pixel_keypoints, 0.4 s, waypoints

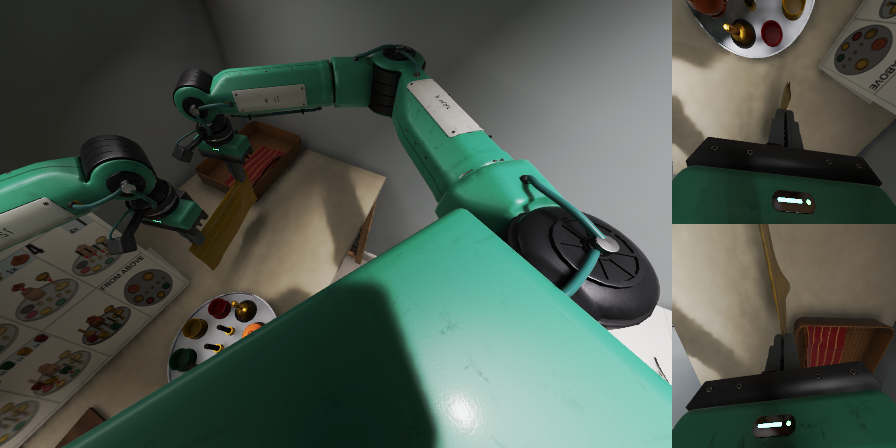R -256 -126 594, 0 54 84, -97 -22 14, 2. L -308 32 495, 0 54 84, -97 -19 12, 2. Base. Head -32 57. Camera 1361, 0 -54 -84

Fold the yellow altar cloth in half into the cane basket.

R384371503406430503401427501 L325471500357520499364522501 B501500500
